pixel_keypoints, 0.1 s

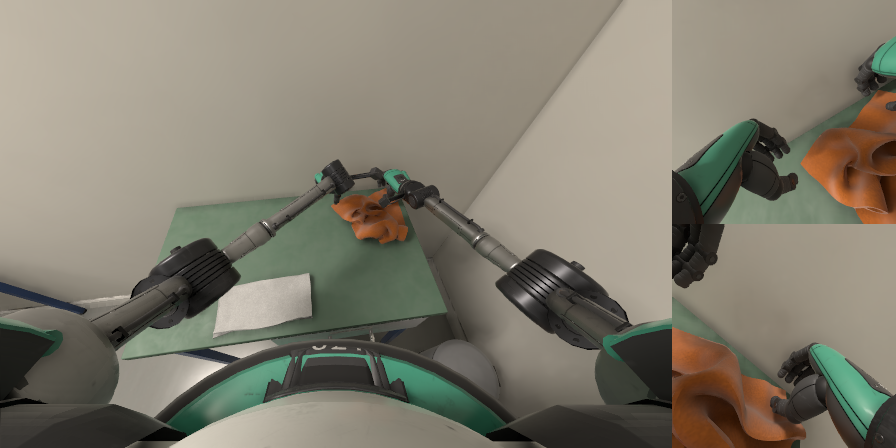R 172 -124 813, -12 22 97, -27 -95 19, 28, tips 15 25 124, 21 68 125, 4 68 125, -13 68 122, -28 71 109. L -5 -93 729, -2 52 85, 21 84 -51, 30, tips 15 -24 125, 21 -69 125, 4 -69 125, -12 -70 122, -28 -72 109. Base. Head 0 53. Camera 1420, 0 -59 -81

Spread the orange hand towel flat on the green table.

R558427506548456507544441504t500500500i500500500m500500500r500500500l500500500 L498416500499463504496449497t500500500i500500499m500500500r500500500l500500500 B500500500 E500500
